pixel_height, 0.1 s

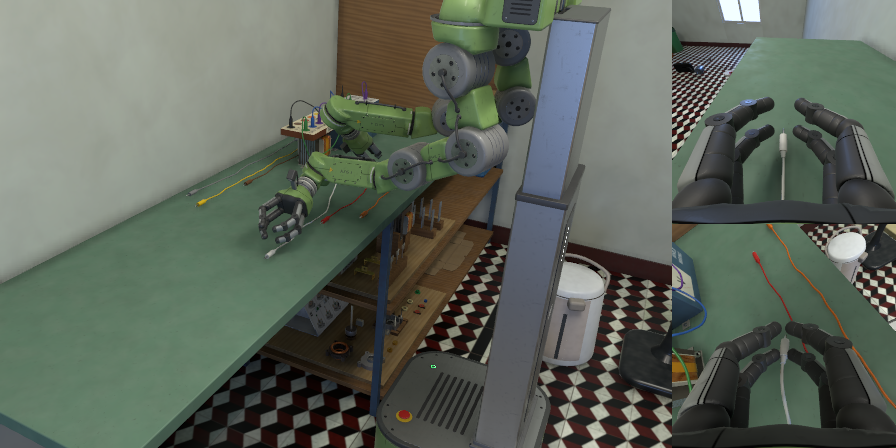R 125 659 1812, 43 70 57, 60 25 -76, 3, tips 18 -10 147, 18 10 147, -18 11 147, -18 -12 148. L -134 675 1322, -44 32 -84, -89 0 47, 22, tips 18 19 147, 18 -19 147, -18 -19 146, -18 19 147. Base. Camera 742, 1 44 90, 100 -3 0

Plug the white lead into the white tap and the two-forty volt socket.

R369155085498503505499t500501500i500500500m500491495r500514495 L272231059497500501499t500500500i500500500m500500500r500500500 B500500500
